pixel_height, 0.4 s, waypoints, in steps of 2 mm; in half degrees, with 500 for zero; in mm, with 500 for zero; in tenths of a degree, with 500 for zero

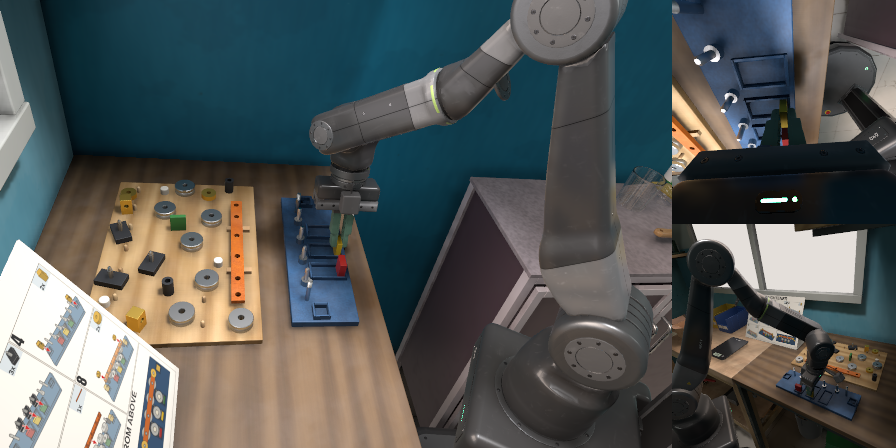R 109 608 674, 3 98 -21, 99 0 14, 9. Base. Camera 1509, 11 64 76, 99 -17 0

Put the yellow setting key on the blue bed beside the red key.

R338239450500500500515 B500500500
